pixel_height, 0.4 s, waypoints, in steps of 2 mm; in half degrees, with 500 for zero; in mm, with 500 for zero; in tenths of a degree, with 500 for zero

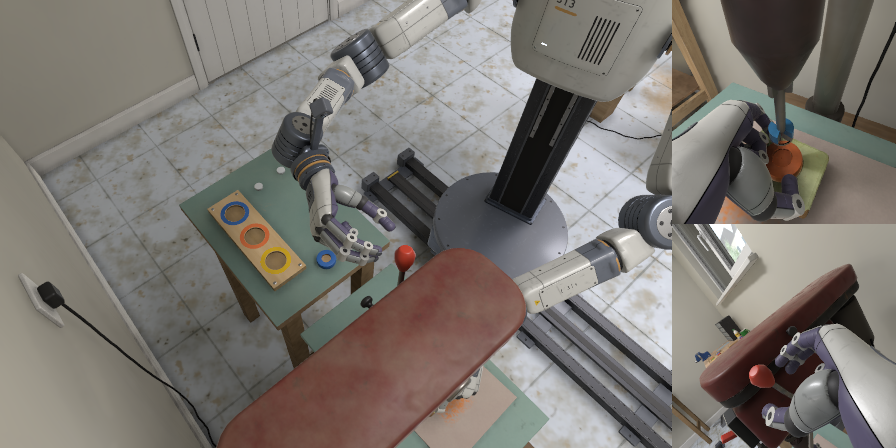R 46 626 377, 85 24 -46, -42 -20 -88, 44, tips 15 17 124, 24 76 125, 7 76 125, -10 41 66, -21 39 60. L 151 1011 269, -57 82 3, 7 1 100, 25, tips 16 -20 107, 16 -75 108, 6 -45 63, -11 -43 56, -22 -42 51. Base. Camera 1734, -2 84 54, 100 3 0

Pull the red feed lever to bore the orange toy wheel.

R378237554500500500501t500500500i500500500m499501500r499500500l500500500 L424383362500500500485t500488495i502514495m500500500r500500500l500500500
